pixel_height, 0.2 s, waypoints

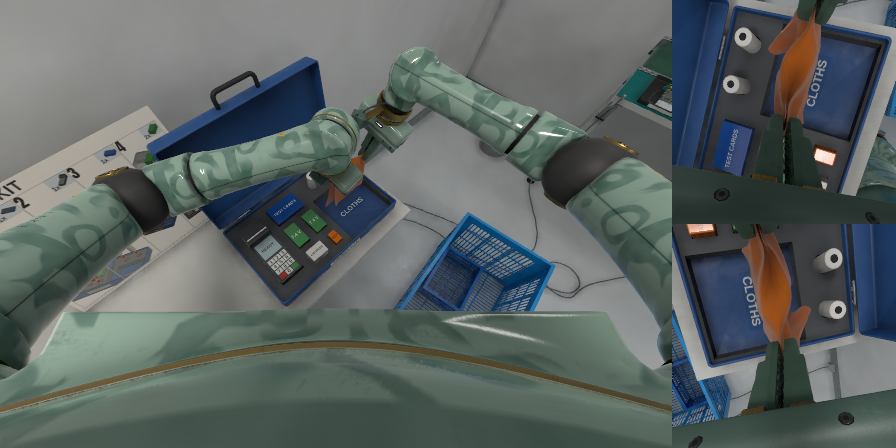R 69 481 434, -29 96 4, -71 -24 66, 3. L -3 479 360, 3 92 39, 71 26 -66, 4. Base. Head 0 63. Camera 671, 0 89 45, 100 0 0

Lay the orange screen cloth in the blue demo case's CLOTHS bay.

R360150176504505504498 L329173178504505504496 B500500500
